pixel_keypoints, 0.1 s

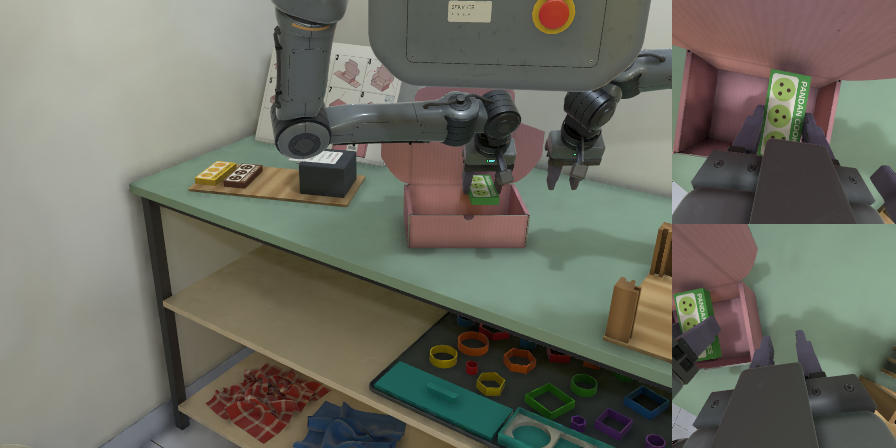R 447 -85 1407, 3 59 81, 100 0 -3, 34. L 300 -79 1466, 3 58 81, 100 0 -3, 54. Base. Camera 686, -2 -90 -44

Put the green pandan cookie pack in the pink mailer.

R739373500 L652396507659453507630453506 B500500500
